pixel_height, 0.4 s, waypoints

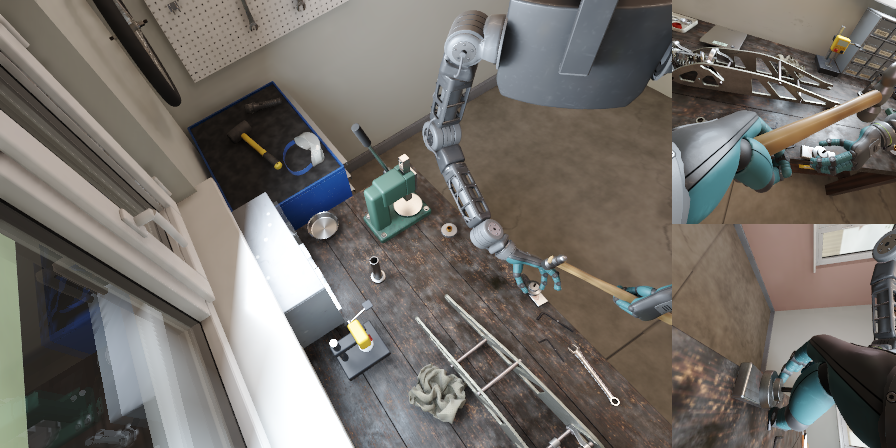R 366 1205 457, 11 65 -75, 99 -11 5, 51, tips 15 23 124, 22 71 125, 4 106 125, -13 107 122. L 521 1077 385, -30 68 67, 68 -34 65, 0, tips 11 -58 112, 20 -39 109, 5 -39 70, -8 -35 61. Base. Camera 1243, -17 83 53, 98 20 0

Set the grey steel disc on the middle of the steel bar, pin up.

R532286040500500501501t500501500i498503501m500500500r500500500 L615289167501500502500t505479484i499507496m501502498r500497497 B500500500
